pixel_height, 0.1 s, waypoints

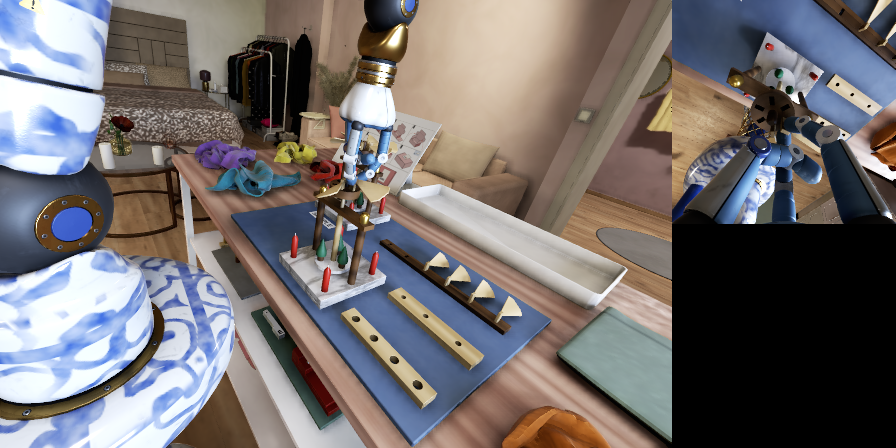R 57 170 512, -3 100 0, 60 2 -80, 15, tips 0 28 101, 8 4 147, -8 4 147. Base. Camera 408, 7 47 88, 99 -14 0

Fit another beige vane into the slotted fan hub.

R353175237500500500498t500500500i486498493m515499493 B500500500
